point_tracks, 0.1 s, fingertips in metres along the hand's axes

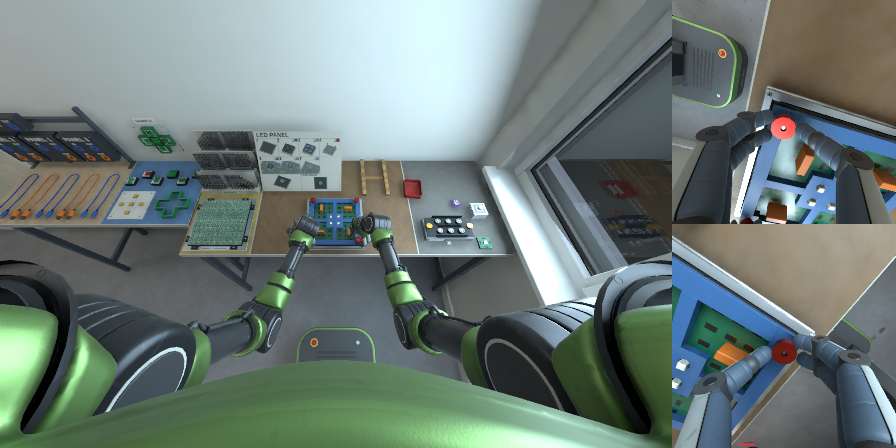R 103 68 1014, 0 50 86, 63 67 -39, 25, tips 0 -22 145, 12 18 146, -12 21 147. L -118 66 1014, 0 50 86, -21 -84 49, 24, tips 0 21 145, 12 -20 147, -12 -20 146. Base. Head 0 60. Camera 1816, 0 -50 -87
0: (360.1, 224.9, 0.911)
1: (354.4, 234.7, 1.023)
2: (361.0, 241.5, 1.006)
3 thumb: (0.000, -0.022, 0.145)
4 index: (0.012, 0.018, 0.146)
5 middle: (-0.012, 0.021, 0.147)
10: (306.2, 224.4, 0.910)
11: (308.3, 233.5, 1.025)
12: (309.8, 242.0, 1.003)
13 thumb: (0.000, 0.021, 0.145)
14 index: (0.012, -0.020, 0.147)
15 middle: (-0.012, -0.020, 0.146)
base: (0.000, 0.000, 0.000)
head: (0.000, 1.049)

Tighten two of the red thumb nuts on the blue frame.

0: (360.1, 224.8, 0.909)
1: (352.2, 236.4, 1.017)
2: (362.8, 239.2, 1.010)
3 thumb: (0.000, -0.024, 0.145)
4 index: (0.012, 0.022, 0.146)
5 middle: (-0.012, 0.023, 0.147)
10: (305.9, 224.4, 0.910)
11: (305.1, 234.2, 1.022)
12: (312.5, 240.9, 1.006)
13 thumb: (0.000, 0.023, 0.145)
14 index: (0.012, -0.023, 0.147)
15 middle: (-0.012, -0.023, 0.146)
head: (-0.001, 1.049)
